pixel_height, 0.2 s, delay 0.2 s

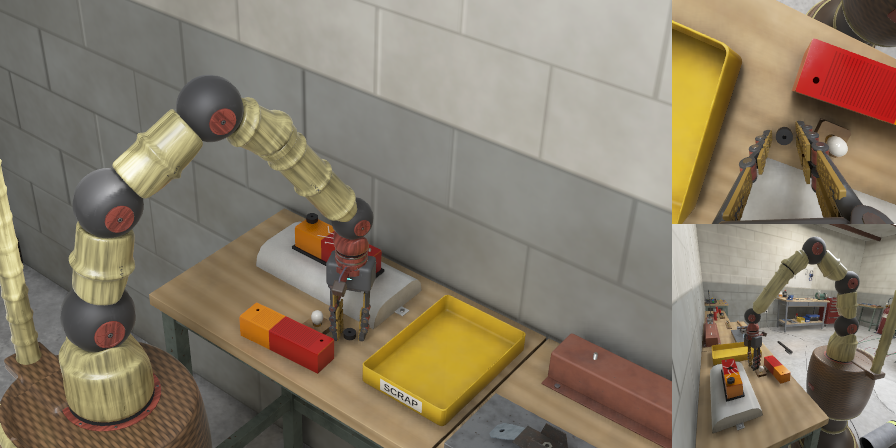R 27 1436 1670, -1 100 -1, -97 0 26, 38. Camera 1460, 0 57 82, 100 0 0

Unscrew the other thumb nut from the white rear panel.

R349327025500500500504
